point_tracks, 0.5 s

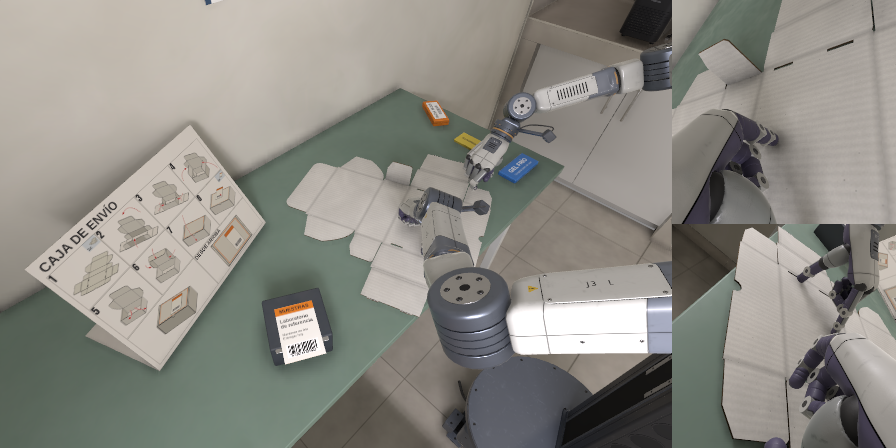R 394 -104 1080, -9 72 69, -70 45 -55, 28, tips 16 17 107, 16 77 108, 6 44 74, -10 40 66, -21 39 59. L 209 19 990, 0 66 75, 9 75 -66, 74, tips 15 14 122, 15 -107 123, 6 -44 74, -10 -40 66, -21 -39 60. Base. Camera 764, 0 -66 -75
0: (493.5, 148.3, 0.997)
1: (481.9, 181.9, 1.093)
2: (473.1, 188.8, 1.066)
3: (0.016, 0.017, 0.107)
4: (0.016, 0.077, 0.108)
5: (0.006, 0.044, 0.074)
6: (-0.010, 0.040, 0.066)
7: (-0.021, 0.039, 0.059)
10: (425.8, 196.8, 0.900)
11: (421.9, 245.0, 0.959)
12: (413.4, 216.7, 1.021)
13: (0.015, 0.014, 0.122)
14: (0.015, -0.107, 0.123)
15: (0.006, -0.044, 0.074)
16: (-0.010, -0.040, 0.066)
17: (-0.021, -0.039, 0.060)
base: (0.000, 0.000, 0.000)

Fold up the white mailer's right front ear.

0: (489.2, 155.6, 1.018)
1: (478.4, 187.9, 1.114)
2: (469.6, 194.9, 1.087)
5: (0.006, 0.043, 0.075)
10: (424.3, 203.3, 0.911)
11: (420.0, 247.9, 0.976)
12: (413.1, 223.8, 1.028)
13: (0.016, 0.007, 0.124)
14: (0.017, -0.107, 0.124)
16: (-0.010, -0.040, 0.067)
